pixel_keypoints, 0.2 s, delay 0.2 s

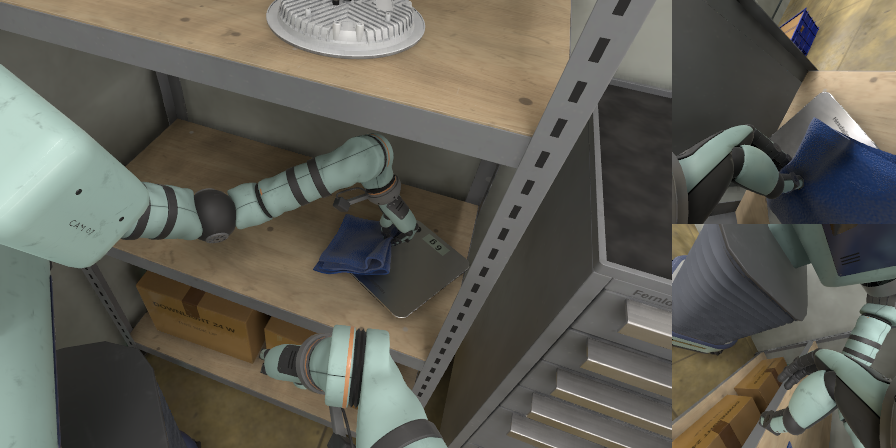R -53 206 616, 12 42 90, -95 -20 22, 41, tips 12 13 104, 18 66 105, 3 66 106. L 115 29 890, -7 49 87, -85 -49 21, 3, tips 14 -26 105, 18 -42 106, 7 -41 107. Camera 752, 6 -67 -74

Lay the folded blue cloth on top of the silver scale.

R440703500479729501442713499t500500500i500500500m501500500 L599501488584538493591546492t501472489i498515493m497510494
